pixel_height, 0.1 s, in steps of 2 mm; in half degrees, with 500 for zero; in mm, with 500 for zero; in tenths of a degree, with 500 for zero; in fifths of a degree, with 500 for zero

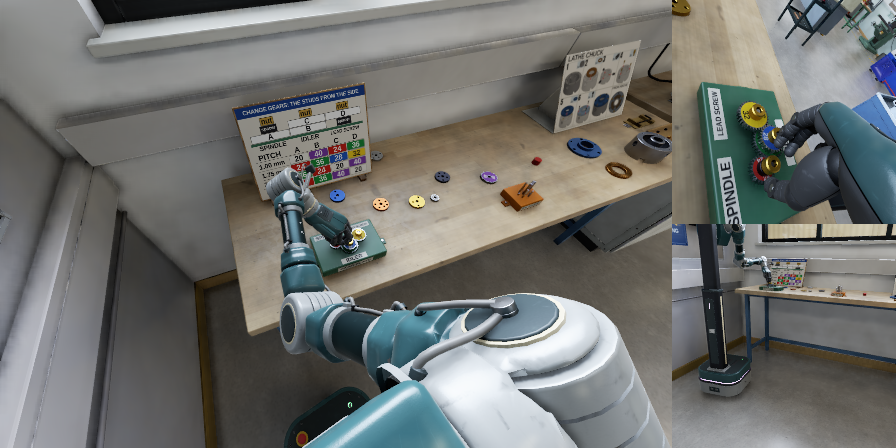R -1 655 424, 7 100 -3, 95 -8 -31, 32, tips 15 22 125, 24 70 125, 6 68 125, -10 41 61, -22 40 55. Base. Head -30 54. Camera 1597, 0 81 58, 100 0 0

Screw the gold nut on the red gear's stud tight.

R335236471500445500496t500503500i500499500m501500500r500500503l500500502 B500500500 E500500
